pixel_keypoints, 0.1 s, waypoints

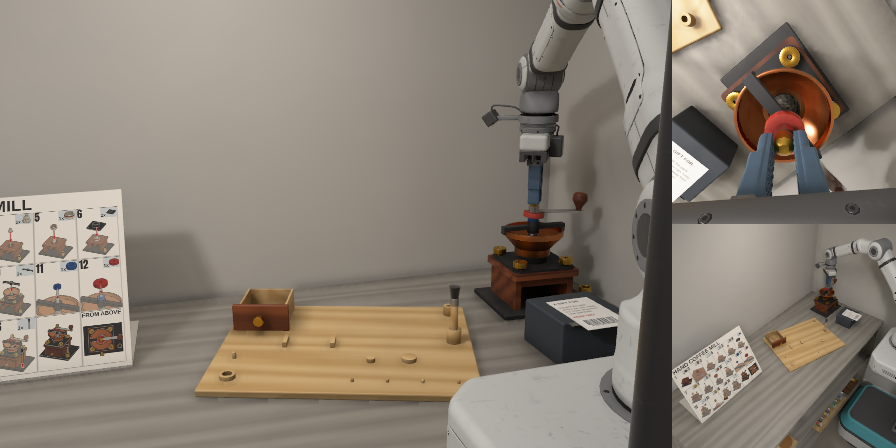R 370 -51 1221, 4 96 26, 40 -26 88, 16. Base. Camera 488, -3 -97 -26

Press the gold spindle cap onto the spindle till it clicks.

R700368502695467504697461499 B500500500
